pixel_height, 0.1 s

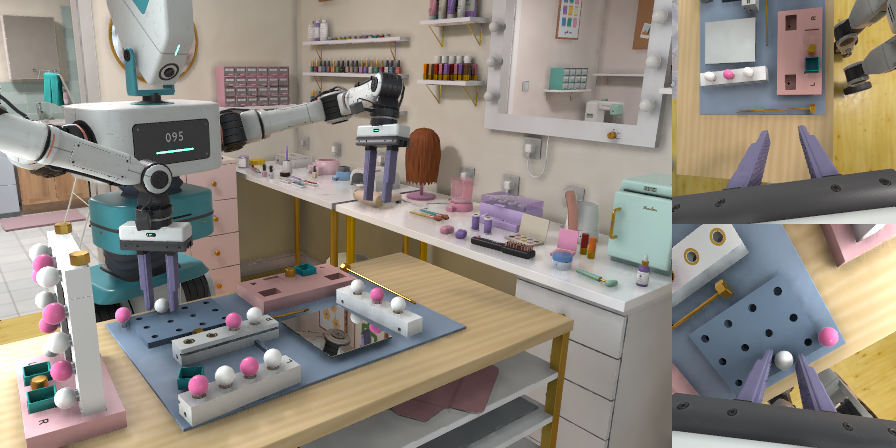R -348 464 1075, 0 100 0, -100 0 8, 38. L 99 297 1327, -8 97 -23, -69 11 72, 47. Base. Camera 503, 0 27 96, 100 -1 0

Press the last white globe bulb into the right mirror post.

R161302038500500500462 L376195205 B500500500
